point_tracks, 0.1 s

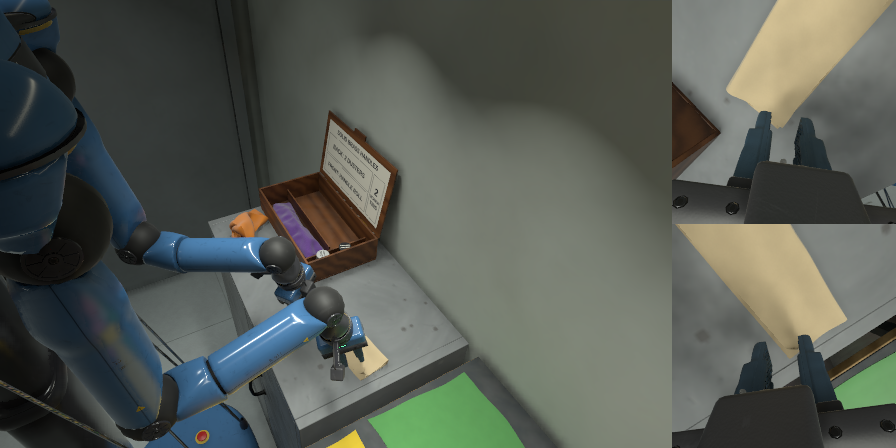R 35 294 925, 26 64 73, 95 -32 -6, 27. L -71 197 1036, 22 60 77, -46 76 -46, 24. Base. Camera 880, 0 -76 -65
0: (337.2, 331.4, 0.838)
1: (340.9, 358.9, 0.926)
2: (360.9, 352.6, 0.924)
10: (291.6, 278.6, 0.944)
11: (301.8, 310.4, 1.026)
12: (310.5, 295.2, 1.046)
base: (0.000, 0.000, 0.000)

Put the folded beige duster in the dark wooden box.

0: (343.0, 328.8, 0.839)
1: (343.2, 356.9, 0.927)
2: (365.2, 353.6, 0.921)
10: (295.6, 274.4, 0.948)
11: (304.3, 308.8, 1.026)
12: (311.7, 291.7, 1.053)
